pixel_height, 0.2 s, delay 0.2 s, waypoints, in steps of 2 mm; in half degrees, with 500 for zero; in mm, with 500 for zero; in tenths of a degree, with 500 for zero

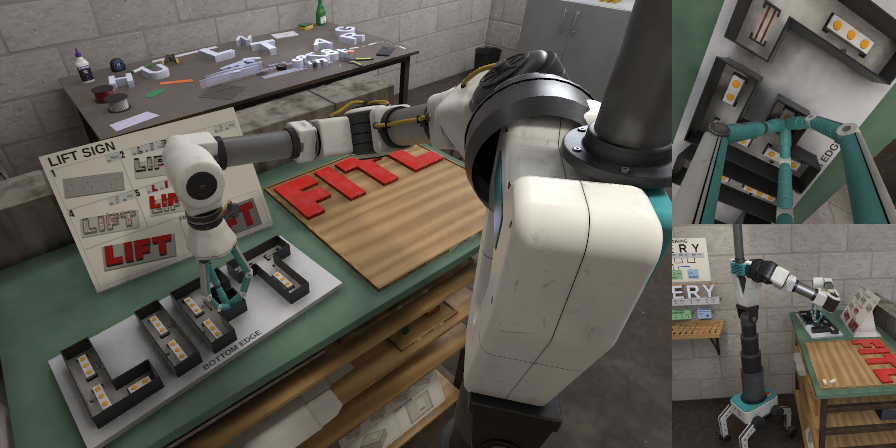R -234 650 608, -1 100 0, 66 1 -75, 0, tips 0 -4 199, 6 4 199, -4 4 199. Base. Camera 1549, -2 60 80, 100 3 0

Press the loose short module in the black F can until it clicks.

R227303448499500499501t500510496i488493495m511492495 B500500500
